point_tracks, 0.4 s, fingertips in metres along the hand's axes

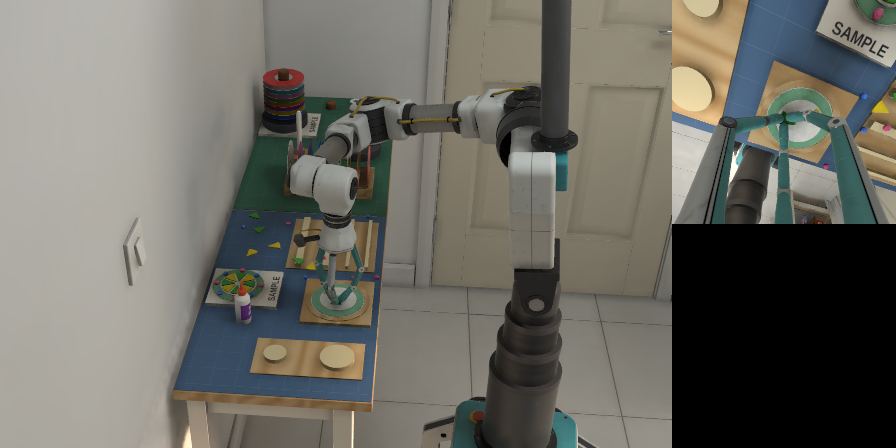R 1 163 2090, -1 83 56, 23 -54 81, 6, tips 0 -8 199, 9 5 200, -9 5 199. Base. Camera 2099, 0 -83 -56
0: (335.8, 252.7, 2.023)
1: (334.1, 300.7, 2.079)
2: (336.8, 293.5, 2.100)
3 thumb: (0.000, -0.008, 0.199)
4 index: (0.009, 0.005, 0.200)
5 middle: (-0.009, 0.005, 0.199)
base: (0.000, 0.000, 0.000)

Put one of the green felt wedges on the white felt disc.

0: (336.4, 254.0, 2.026)
1: (335.4, 301.1, 2.085)
2: (336.9, 295.5, 2.101)
3 thumb: (0.000, -0.005, 0.198)
4 index: (0.006, 0.003, 0.198)
5 middle: (-0.005, 0.003, 0.198)
